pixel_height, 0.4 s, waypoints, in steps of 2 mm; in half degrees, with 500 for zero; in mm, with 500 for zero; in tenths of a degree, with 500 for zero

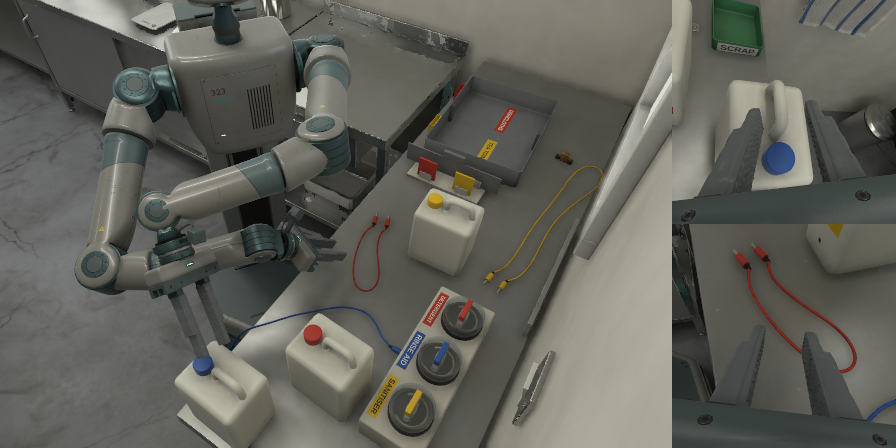R -4 993 776, 65 64 42, 55 0 -83, 37. L -229 814 419, 35 65 -67, -50 -48 -72, 44. Base. Camera 1899, 0 75 66, 100 0 0

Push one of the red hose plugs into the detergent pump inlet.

R380215450500449500500 L211343542 B500500500
